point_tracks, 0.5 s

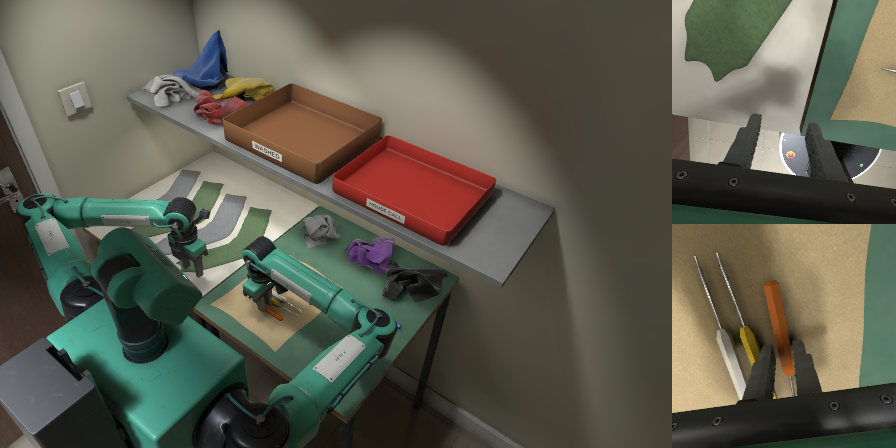R -208 235 1481, -3 76 65, -60 51 -62, 19. L -420 130 1487, -3 75 66, 80 41 -43, 46. Base. Camera 1960, 3 -75 -66
0: (261.1, 275.1, 1.403)
1: (268.3, 299.4, 1.493)
2: (259.2, 307.4, 1.470)
10: (185.0, 237.5, 1.408)
11: (199.7, 272.4, 1.473)
12: (184.5, 262.5, 1.502)
base: (0.000, 0.000, 0.000)

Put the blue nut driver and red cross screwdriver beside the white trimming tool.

0: (262.4, 270.6, 1.399)
1: (272.9, 292.3, 1.498)
2: (257.1, 306.3, 1.457)
10: (185.0, 237.5, 1.408)
11: (199.6, 272.4, 1.473)
12: (184.5, 262.5, 1.502)
